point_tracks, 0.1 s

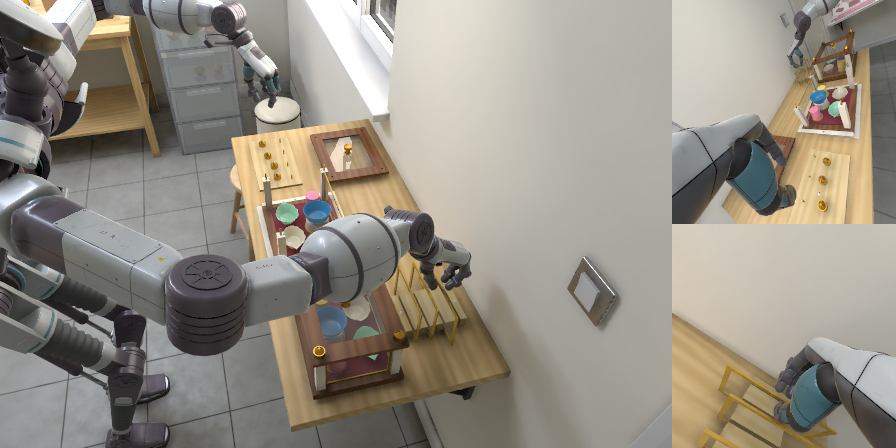R 248 137 1220, 0 72 69, 97 -18 19, 15, tips 21 41 153, 33 75 154, 9 76 154. L -224 -384 1587, -1 72 69, -86 -36 36, 19, tips 21 -31 153, 23 -86 155, 9 -55 93. Base. Camera 1067, 1 -72 -70
0: (447.4, 246.0, 1.137)
1: (432.8, 282.3, 1.217)
2: (446.3, 279.4, 1.224)
3: (0.021, 0.041, 0.153)
4: (0.033, 0.075, 0.154)
5: (0.009, 0.076, 0.154)
10: (259.1, 62.1, 1.504)
11: (257.4, 96.8, 1.594)
12: (267.7, 100.2, 1.580)
13: (0.021, -0.031, 0.153)
14: (0.023, -0.086, 0.155)
15: (0.009, -0.055, 0.093)
base: (0.000, 0.000, 0.000)

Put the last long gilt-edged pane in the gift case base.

0: (447.7, 247.0, 1.139)
1: (433.0, 283.2, 1.219)
2: (446.7, 280.2, 1.226)
3: (0.022, 0.040, 0.153)
4: (0.033, 0.076, 0.155)
10: (259.0, 62.1, 1.504)
11: (257.4, 96.8, 1.594)
12: (267.6, 100.2, 1.580)
14: (0.022, -0.085, 0.155)
15: (0.009, -0.054, 0.092)
